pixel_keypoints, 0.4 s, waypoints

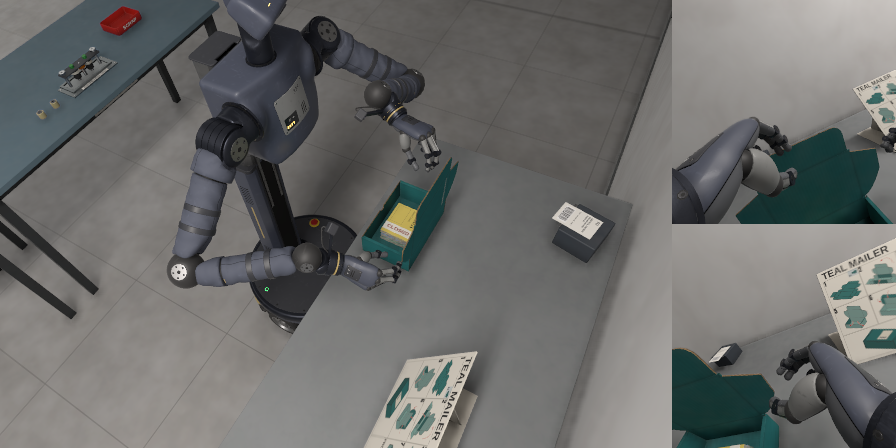R 141 96 1232, 73 -19 65, 61 60 -52, 33, tips 15 21 124, 24 69 125, 6 69 125, -10 40 66, -21 39 59. L 224 -151 1243, 27 90 35, -68 -8 73, 26, tips 15 -28 124, 23 -68 125, 6 -70 125, -10 -41 65, -21 -40 59. Base. Camera 1255, -10 -57 -82

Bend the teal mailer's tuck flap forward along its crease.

R521573505551545495562563498t500503500i500502500m500502500r500500499l500499500 L588344493591414486608411479t500504501i500498500m500500500r500500500l500500501 B500500500
